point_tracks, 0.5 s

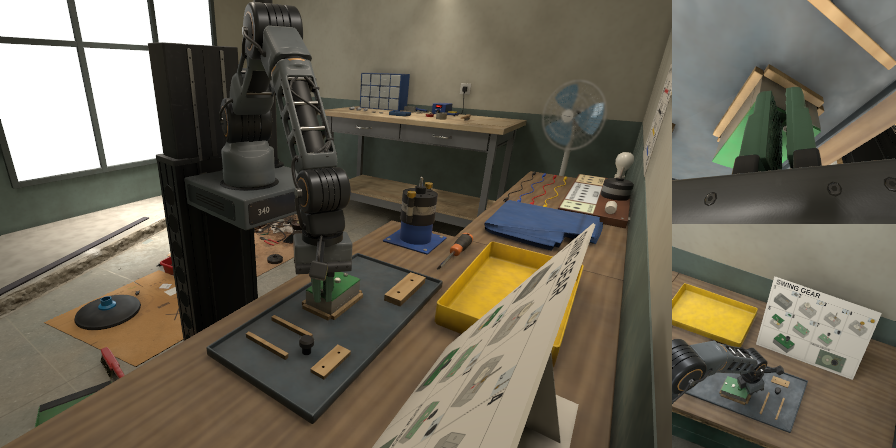R -25 120 700, -2 93 36, -99 4 -16, 8. Base. Camera 432, 2 -93 -37
0: (321.4, 228.0, 0.657)
1: (328.6, 289.5, 0.703)
2: (313.0, 290.5, 0.698)
base: (0.000, 0.000, 0.000)

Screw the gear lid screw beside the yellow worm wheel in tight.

0: (313.0, 226.5, 0.663)
1: (315.5, 290.5, 0.699)
2: (310.1, 285.5, 0.714)
